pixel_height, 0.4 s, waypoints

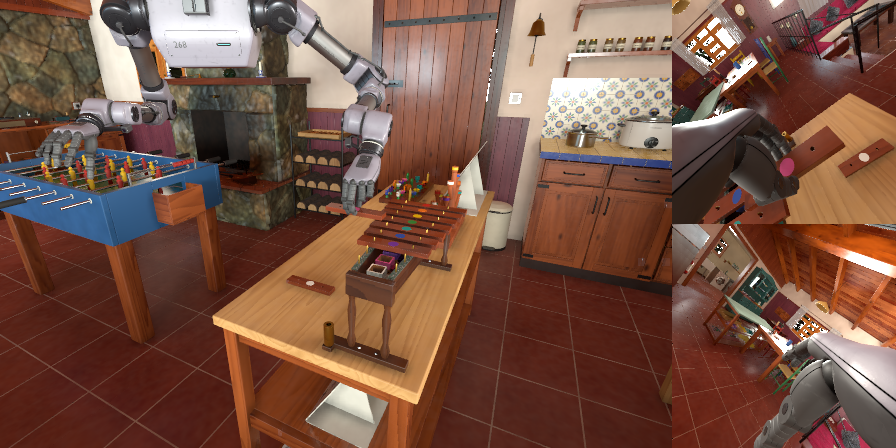R -644 205 871, -1 87 -50, 13 -49 -86, 96, tips 15 -12 123, 26 105 124, 5 106 125, -16 106 122, -40 102 103. L 47 314 880, -1 100 1, 46 0 89, 29, tips 15 -24 124, 22 -69 125, 5 -68 125, -12 -42 56, -28 -40 51. Base. Camera 574, 0 38 92, 100 1 0

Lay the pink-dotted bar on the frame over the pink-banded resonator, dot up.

R077168370500500500500t500500500r500500500 L376226259499500499485t502484496i499507498m500508498r500500500l500500501 B500500500
